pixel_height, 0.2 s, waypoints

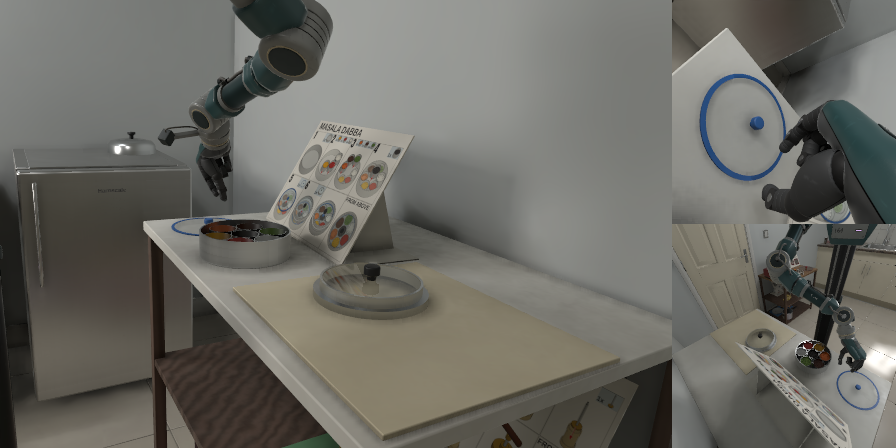R -255 240 1207, 28 95 15, -50 1 86, 23, tips 15 20 124, 15 73 125, 6 44 73, -10 40 65, -21 39 59. Base. Camera 340, 1 24 97, 100 -6 0

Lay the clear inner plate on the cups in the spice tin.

R211192092501501499501t500499500i500501500m500500501r500501500l500500501 B500500500
